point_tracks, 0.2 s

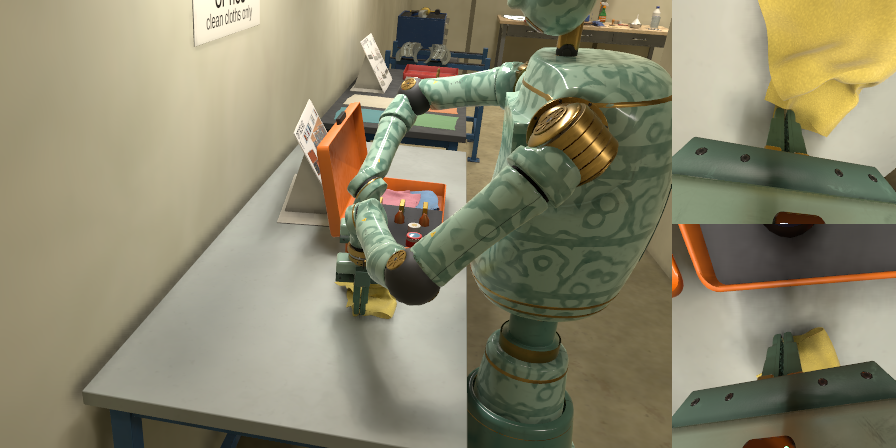R 60 106 1540, -6 91 40, 100 7 -1, 2. L 51 181 1368, -5 91 41, 100 7 -1, 2. Base. Camera 726, 5 -91 -40
0: (363.4, 221.7, 1.491)
1: (355.1, 266.4, 1.540)
2: (364.2, 267.0, 1.540)
10: (362.6, 257.5, 1.319)
11: (363.8, 307.1, 1.368)
12: (353.4, 306.4, 1.368)
base: (0.000, 0.000, 0.000)

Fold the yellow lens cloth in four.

0: (363.3, 221.9, 1.492)
1: (354.4, 266.6, 1.541)
2: (364.6, 267.3, 1.540)
10: (362.2, 257.7, 1.318)
11: (364.3, 307.4, 1.367)
12: (352.4, 306.6, 1.367)
